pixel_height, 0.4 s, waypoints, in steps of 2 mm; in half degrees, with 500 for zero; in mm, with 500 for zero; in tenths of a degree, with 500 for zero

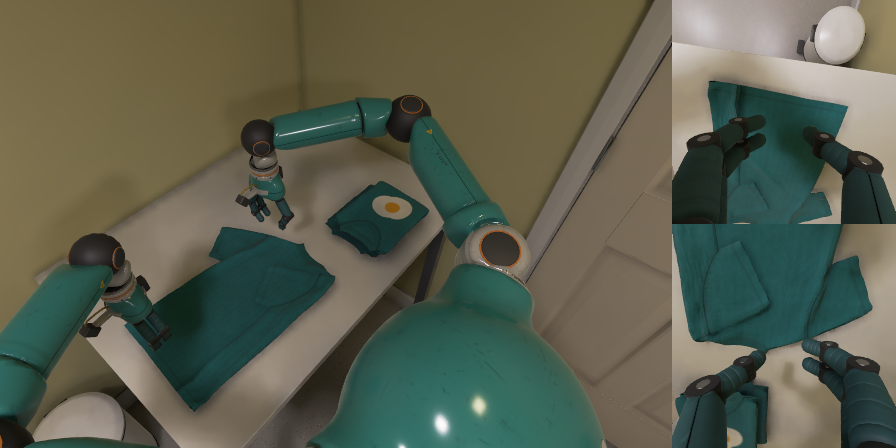R -146 746 675, 0 100 0, -81 1 58, 39, tips 0 -29 146, 12 27 147, -12 28 147. L -357 746 385, -1 100 0, -82 -1 58, 40, tips 0 29 146, 12 -28 147, -12 -28 147. Base. Camera 1646, 0 75 66, 100 -1 0

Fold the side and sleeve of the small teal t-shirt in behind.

R272218450500500500501t500500500i500500500m500500500 L147330451500500500501t500499500i500500500m500500500 B545488515
